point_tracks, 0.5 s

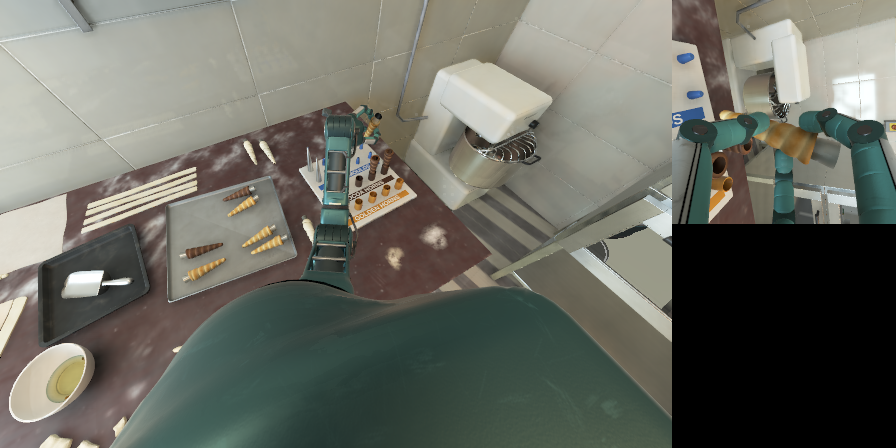R 109 -316 722, 64 -45 63, 67 -8 -74, 33, tips 0 -24 151, 22 12 151, -22 13 151. Base. Camera 1472, 0 -50 -86
0: (346.2, 132.1, 0.647)
1: (362.5, 128.3, 0.742)
2: (375.4, 121.5, 0.703)
3: (0.000, -0.024, 0.151)
4: (0.022, 0.012, 0.151)
5: (-0.022, 0.013, 0.151)
base: (0.000, 0.000, 0.000)

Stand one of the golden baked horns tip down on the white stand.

0: (372.5, 154.0, 0.665)
1: (393.2, 149.8, 0.745)
2: (401.8, 144.2, 0.713)
3: (-0.001, -0.023, 0.150)
4: (0.013, 0.013, 0.148)
5: (-0.012, 0.008, 0.147)
